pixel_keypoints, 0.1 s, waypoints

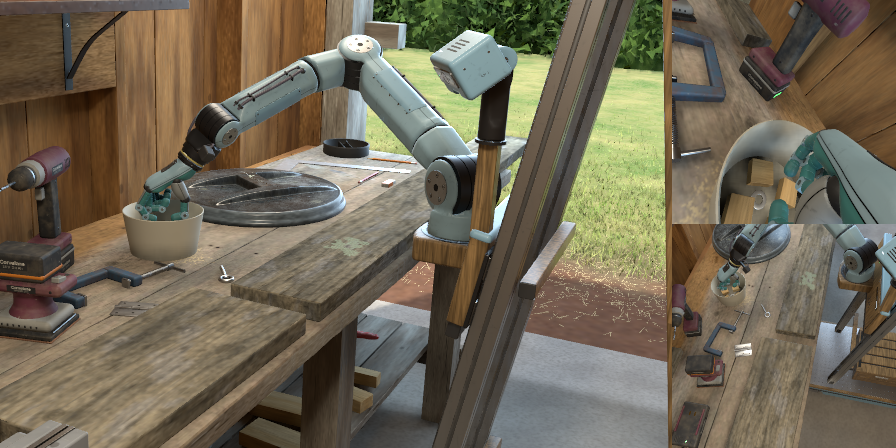R -365 -3 1760, -5 95 29, -98 1 -20, 15, tips 17 25 107, 17 68 108, 6 43 74, -10 41 66, -21 39 59. Camera 595, 5 -96 -29

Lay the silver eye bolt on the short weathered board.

R333391484345474485324475484t499495500i499505500m500500500r500500500l500500500
